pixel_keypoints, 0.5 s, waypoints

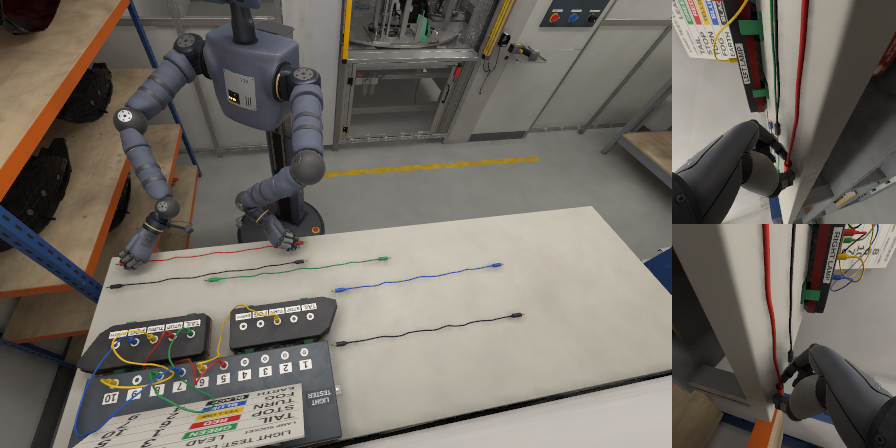R -680 125 982, -83 46 32, 19 77 -61, 6, tips 14 32 124, 15 63 125, 7 43 74, -10 40 66, -21 39 59. L -143 67 1067, 76 28 58, -19 -77 61, 6, tips 13 -32 124, 15 -62 125, 6 -44 75, -10 -40 67, -21 -39 60. Base. Camera 908, 6 -60 -79

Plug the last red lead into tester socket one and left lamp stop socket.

R316532501294553499293559505t502505500i501494500m500500500r500500500l500500500 L429514501459524498460530504t502494501i501506500m500500500r500500500l501500500 B500500500
